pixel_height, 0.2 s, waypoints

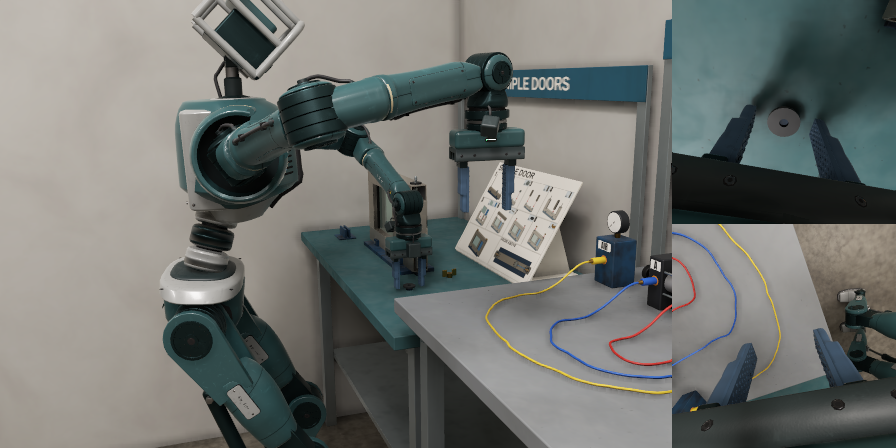R 236 214 1037, 0 100 0, -100 0 -6, 59. L 167 526 1585, 0 100 0, 97 0 25, 54. Base. Camera 546, -1 22 97, 100 4 0

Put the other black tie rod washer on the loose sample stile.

R484202332 L408281020500500500468
